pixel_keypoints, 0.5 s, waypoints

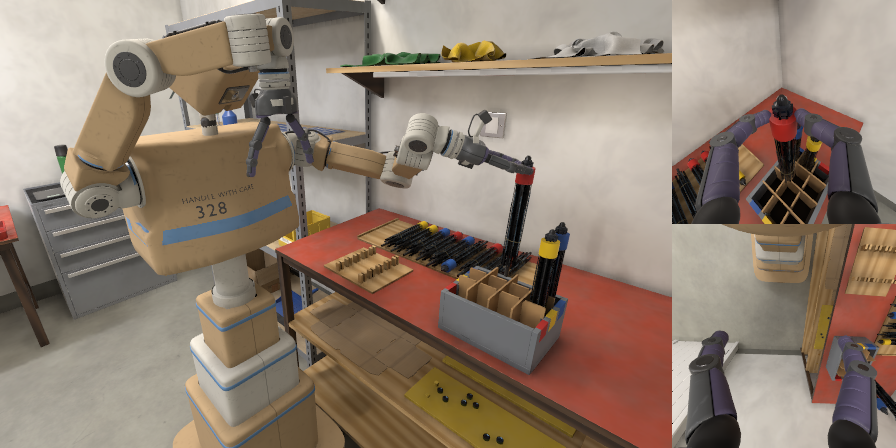R -113 -128 781, 4 92 39, 74 -28 61, 126, tips 0 -74 146, 0 74 147. L 409 -123 814, 95 31 0, -13 39 -91, 25, tips 0 20 145, 0 -22 146. Base. Camera 1447, -4 -92 -39

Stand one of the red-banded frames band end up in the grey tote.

L636407402697435401692429388t500475489i500540478
